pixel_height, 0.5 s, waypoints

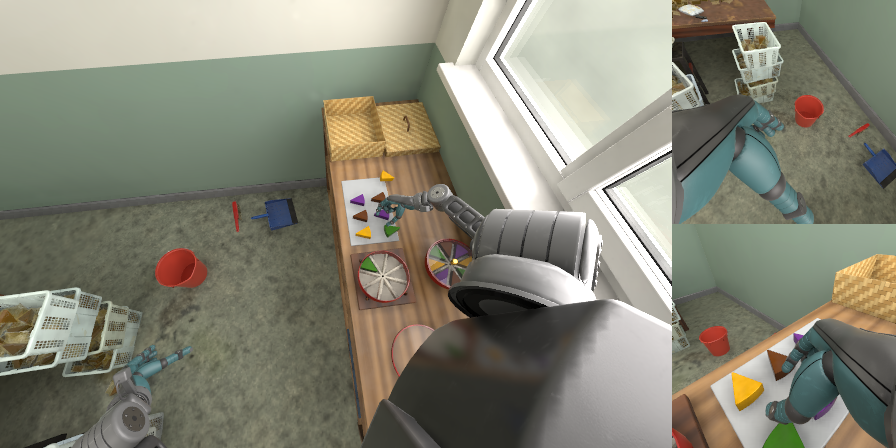R 186 823 418, -46 81 -37, -62 1 78, 27, tips 15 18 125, 15 76 126, 7 44 74, -10 41 66. L -424 679 -33, 23 81 55, 96 -29 2, 96, tips 15 12 123, 21 -106 124, 4 -106 125, -13 -107 122. Base. Camera 909, 0 90 43, 100 0 0

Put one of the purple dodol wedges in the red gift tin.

R385208061500572500499t500500500m500500500r500500500 L167350230 B500500500
